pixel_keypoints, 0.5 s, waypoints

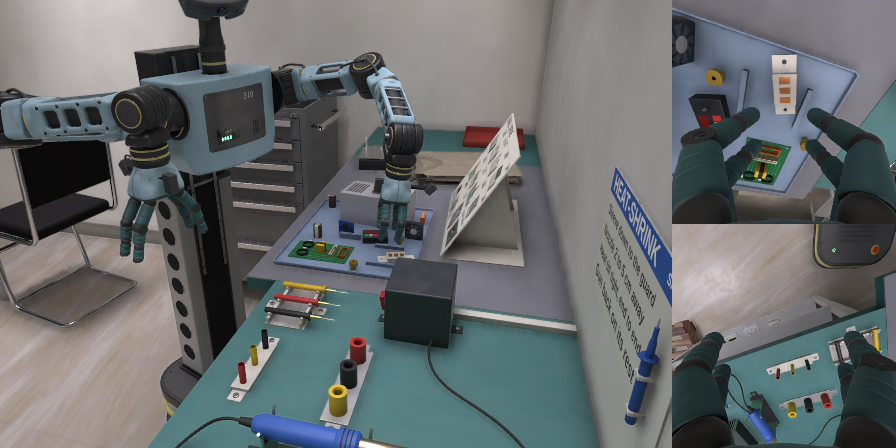R -294 23 881, 2 91 42, 60 -35 72, 112, tips 19 -66 131, 19 66 131, -19 66 131, -19 -66 131. L 124 13 1197, -11 90 42, -2 42 -91, 45, tips 19 30 131, 19 -31 132, -19 -31 132, -19 31 132. Base. Camera 602, -2 -91 -42

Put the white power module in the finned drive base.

R318419500 L560445507552523508550507503t500498500i500502499m500502499r500498499 B500500500
